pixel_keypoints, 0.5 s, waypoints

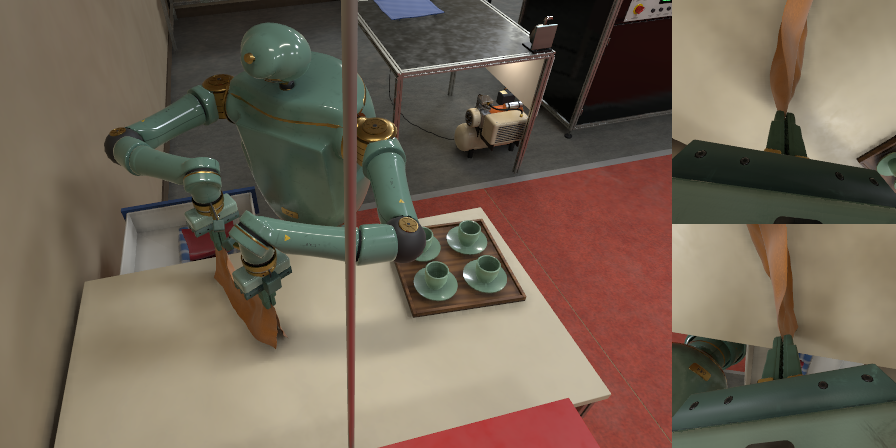R -284 49 1161, 2 73 69, -79 44 -44, 2. L -146 168 1030, 3 72 70, 77 -46 44, 2. Base. Camera 1774, -2 -72 -69

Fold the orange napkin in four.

R396458511407512508401515513 L426555494440606494428613495 B500500500
